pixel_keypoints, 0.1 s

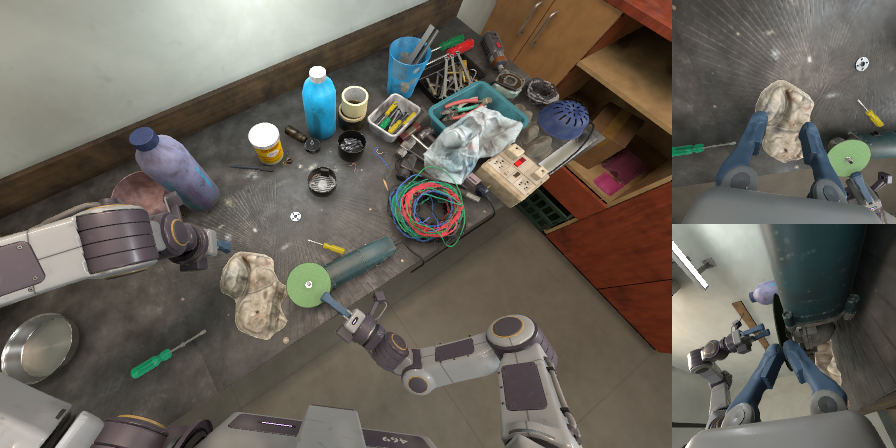R -21 173 596, -79 -59 19, -3 34 94, 0. L -256 52 534, -3 18 98, 99 -15 6, 36. Base. Camera 690, 0 -36 -93

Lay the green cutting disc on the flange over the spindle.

R532660505490608499490610510 B500500500
